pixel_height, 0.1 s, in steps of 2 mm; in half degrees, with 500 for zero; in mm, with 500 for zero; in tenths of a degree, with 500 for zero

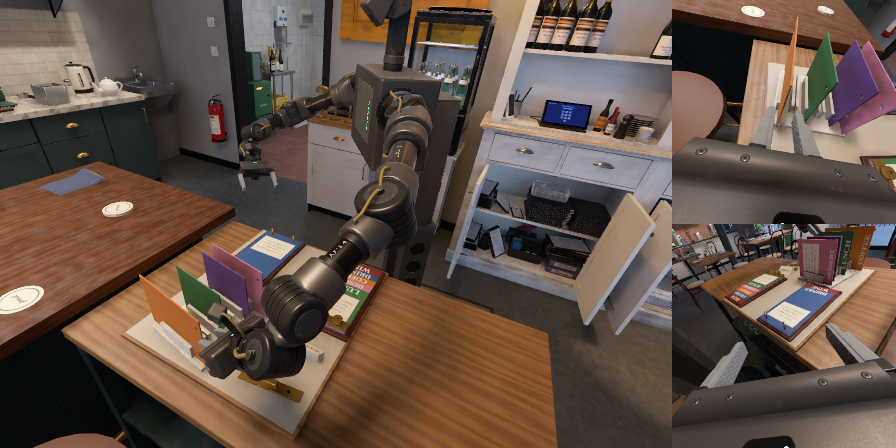R -258 542 1128, 35 35 -87, -92 -5 -39, 110. L -209 540 421, -68 53 51, 59 -1 81, 24. Base. Camera 1546, 3 52 85, 100 -6 0

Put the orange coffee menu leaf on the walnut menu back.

R259185502 L211339503500500500500 B500500500
